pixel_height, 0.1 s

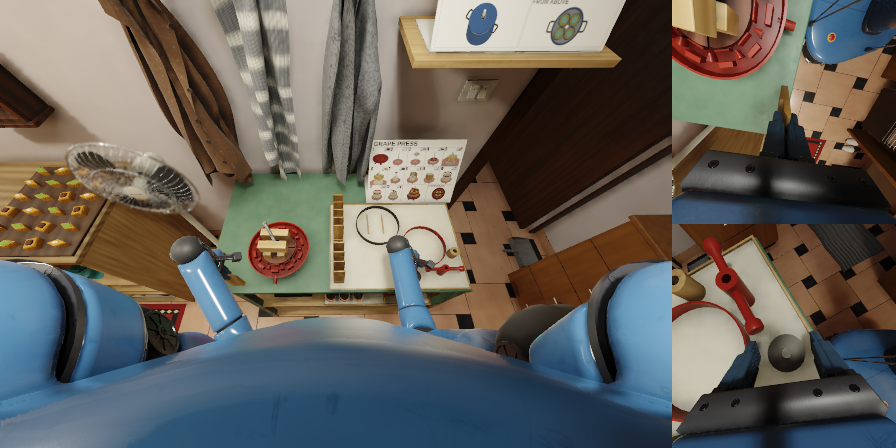R 328 886 265, 53 83 -19, -34 0 -94, 70. L -380 760 223, 0 100 0, 1 0 -100, 8. Base. Head 0 61. Camera 936, 0 87 49, 100 0 0

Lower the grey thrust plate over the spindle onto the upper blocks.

R415275031501499501500 L225274176500500500492
